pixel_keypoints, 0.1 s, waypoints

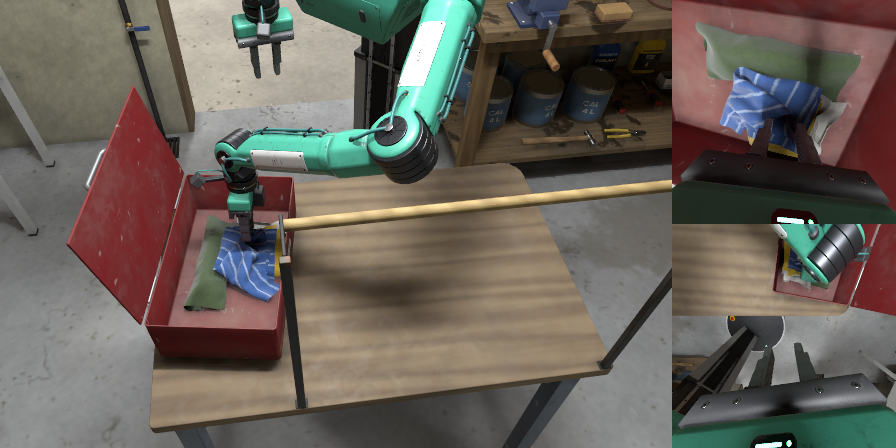R -143 -319 1213, -1 64 76, -95 23 -21, 30. L -198 13 1316, 0 78 63, 3 -63 78, 33. Base. Camera 1091, 0 -64 -77

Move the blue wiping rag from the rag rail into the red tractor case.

R426189499442265499419272500 L406440499414488505410517500 B500500499
